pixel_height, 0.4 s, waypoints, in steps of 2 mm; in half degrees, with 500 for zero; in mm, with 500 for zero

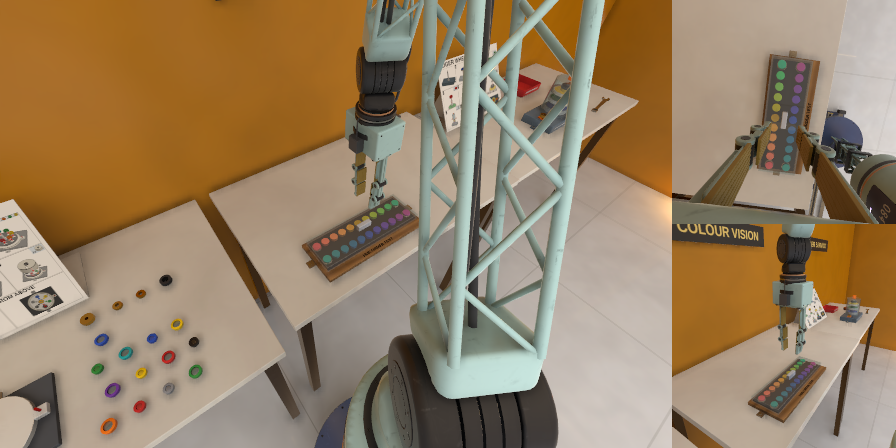R 87 601 633, 0 100 1, 58 1 -81, 50. Camera 1645, 0 76 65, 100 0 0

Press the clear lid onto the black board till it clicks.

R366190526498501500500
